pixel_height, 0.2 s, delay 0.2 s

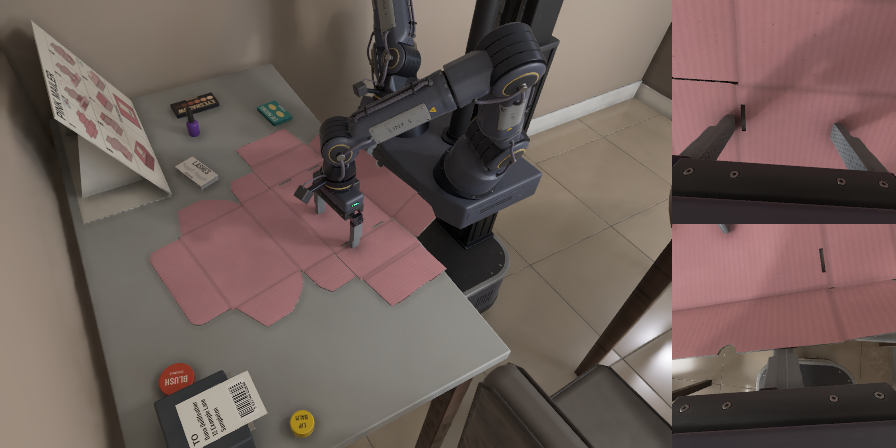R 79 768 936, -31 88 -35, -60 10 80, 0. L 8 785 715, -1 100 0, -60 0 80, 110. Base. Camera 800, 1 74 67, 100 -1 0

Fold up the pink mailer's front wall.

R346150065499500500500 L337227004500501499501 B500500500
